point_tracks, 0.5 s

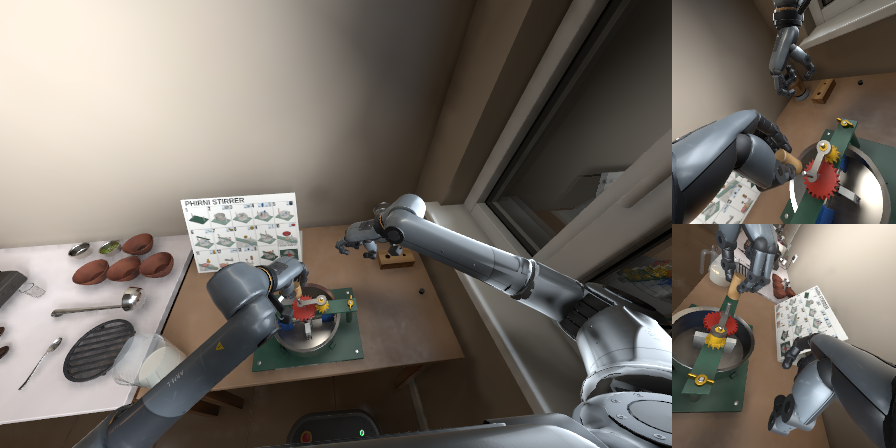R 62 92 677, -1 69 72, -94 -26 24, 24, tips 17 18 108, 26 74 109, 6 44 75, -13 40 66. L -104 165 576, 2 65 76, -40 70 -59, 15, tips 17 -33 123, 25 -64 124, 6 -65 124, -14 -43 56. Base. Head -4 46. Camera 798, 0 -70 -72
0: (358.6, 226.3, 0.590)
1: (362.4, 255.5, 0.672)
2: (348.5, 251.3, 0.682)
3: (0.017, 0.018, 0.108)
4: (0.026, 0.074, 0.109)
5: (0.006, 0.044, 0.075)
6: (-0.013, 0.040, 0.066)
10: (285.7, 263.1, 0.485)
11: (291.1, 293.2, 0.566)
12: (298.1, 281.4, 0.586)
13: (0.017, -0.033, 0.123)
14: (0.025, -0.064, 0.124)
15: (0.006, -0.065, 0.124)
16: (-0.014, -0.043, 0.056)
base: (0.000, 0.000, 0.000)
head: (-0.072, 0.802)

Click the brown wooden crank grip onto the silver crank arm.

0: (358.5, 226.2, 0.591)
1: (362.3, 255.4, 0.672)
2: (348.4, 251.2, 0.683)
10: (286.2, 264.6, 0.485)
11: (293.0, 292.2, 0.570)
12: (297.0, 285.3, 0.582)
13: (0.019, -0.052, 0.117)
14: (0.024, -0.055, 0.121)
15: (0.006, -0.055, 0.120)
16: (-0.013, -0.043, 0.056)
